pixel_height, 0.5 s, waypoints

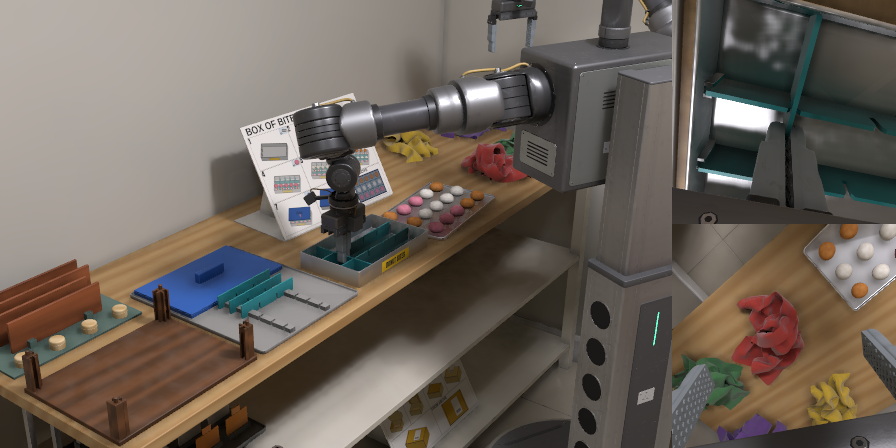R 460 580 2474, 0 100 0, -89 0 -45, 110. L 12 959 1977, 0 100 0, 61 0 79, 2. Camera 991, 0 41 91, 100 1 0

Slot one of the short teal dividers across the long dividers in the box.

R509044411500500500500 L342255032500500500518
